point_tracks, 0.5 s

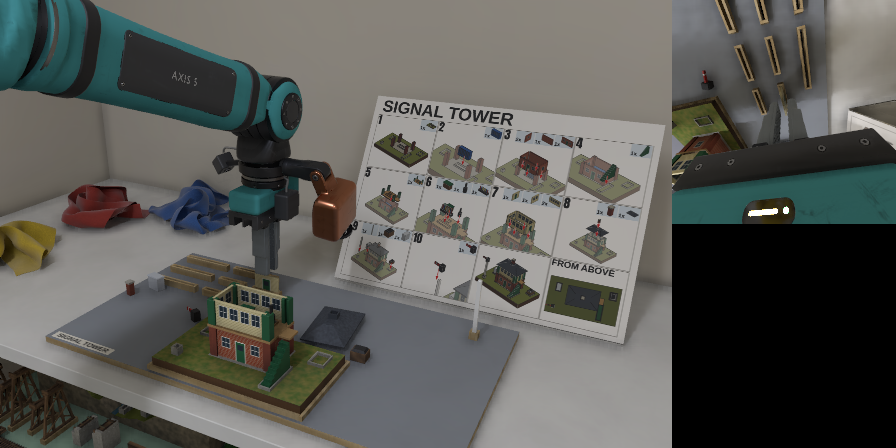R -99 56 929, -2 93 36, 44 -31 84, 12. Camera 450, 2 -93 -36
0: (264.0, 182.1, 0.886)
1: (259.6, 266.3, 0.915)
2: (271.4, 258.3, 0.942)

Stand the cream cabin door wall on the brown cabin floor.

0: (264.2, 191.1, 0.890)
1: (262.2, 273.1, 0.925)
2: (269.6, 267.9, 0.941)
